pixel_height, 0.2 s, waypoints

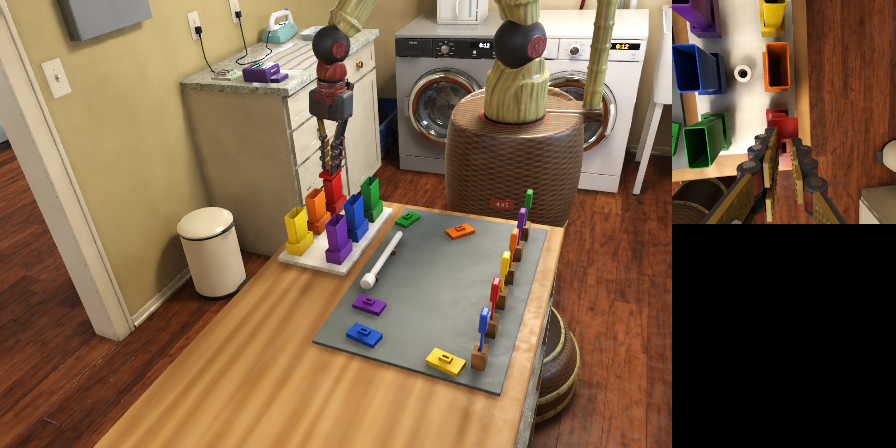R -69 561 1188, -11 99 0, -89 -10 45, 12. Base. Camera 708, -5 53 85, 100 10 0

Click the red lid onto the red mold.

R330162146500500500488 B500500500
